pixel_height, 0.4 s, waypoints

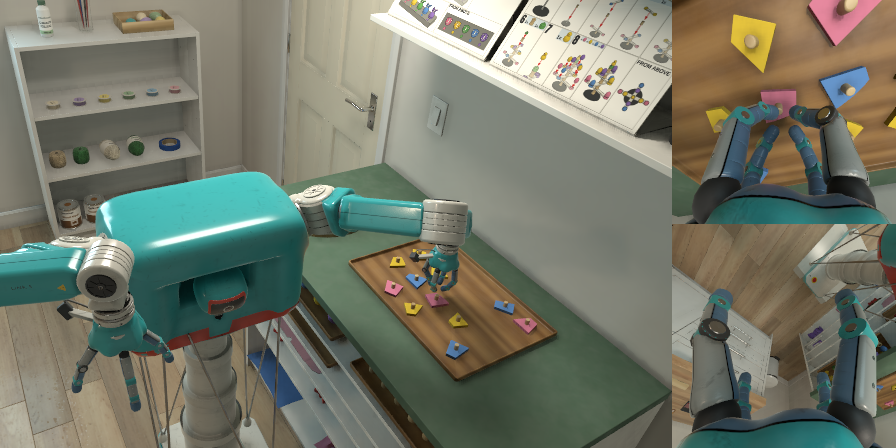R -278 772 650, 0 100 0, 87 0 49, 126, tips 0 -73 123, 72 0 123, 0 72 123, -72 0 123. L 373 1033 1235, 0 100 2, -85 -1 52, 21, tips 0 17 123, 17 0 123, 0 -17 123, -17 0 123. Base. Camera 1094, 5 57 82, 100 -9 0

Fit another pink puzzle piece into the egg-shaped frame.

R123370322i500500500m500500500r500500500 L438289050500499500499t500500500i499500500m500500500r500500500 B500500500
